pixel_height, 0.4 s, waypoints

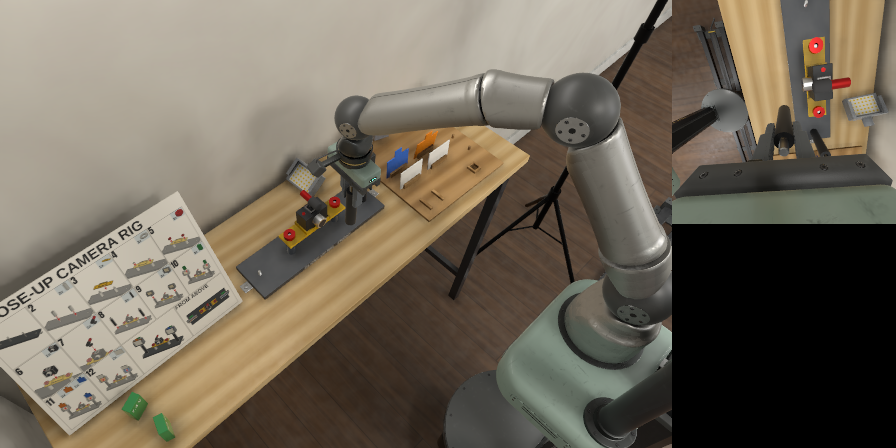R 40 858 681, 0 100 0, -63 0 77, 24. Base. Camera 1060, 1 82 58, 100 -1 0

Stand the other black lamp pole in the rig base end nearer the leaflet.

R316224190500449500489 B500500500
